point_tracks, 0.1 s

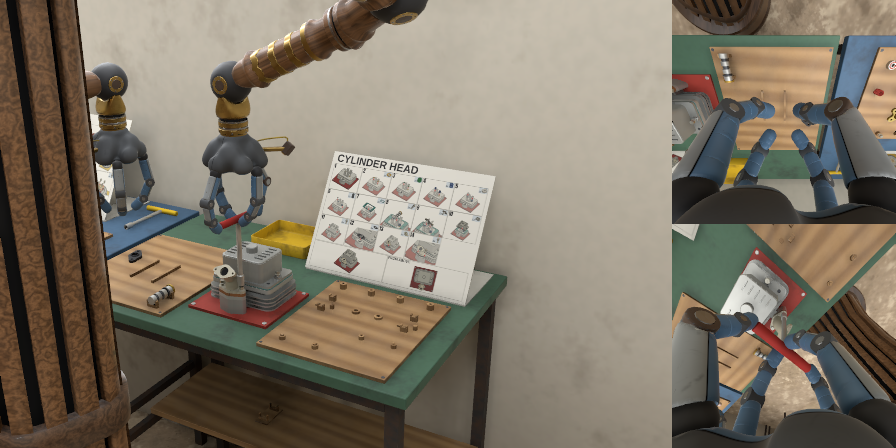R -205 -14 1645, 0 93 36, -58 29 -76, 103, tips 0 -61 178, 15 0 178, 0 61 178, -13 0 178. L -494 -46 1817, 0 93 36, -96 10 -26, 42, tips 0 31 179, 31 0 179, 0 -30 179, -31 0 179. Base. Camera 807, 0 -93 -36
0: (234.1, 160.9, 1.601)
1: (255.9, 208.0, 1.692)
2: (216.3, 225.0, 1.598)
3: (0.000, -0.061, 0.178)
4: (0.015, 0.000, 0.178)
5: (0.000, 0.061, 0.178)
6: (-0.013, 0.000, 0.178)
10: (115.1, 152.7, 1.773)
11: (106.5, 204.3, 1.809)
12: (134.2, 201.8, 1.825)
13: (0.000, 0.031, 0.179)
14: (0.031, 0.000, 0.179)
15: (0.000, -0.030, 0.179)
16: (-0.031, 0.000, 0.179)
base: (0.000, 0.000, 0.000)

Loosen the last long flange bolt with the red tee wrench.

0: (233.7, 160.9, 1.601)
1: (259.7, 211.6, 1.671)
2: (212.1, 221.0, 1.619)
3: (0.001, -0.032, 0.170)
4: (-0.022, 0.000, 0.151)
5: (0.002, 0.020, 0.163)
6: (0.018, 0.000, 0.154)
10: (115.2, 152.7, 1.773)
11: (106.5, 204.3, 1.809)
12: (134.3, 201.8, 1.825)
14: (0.031, -0.001, 0.179)
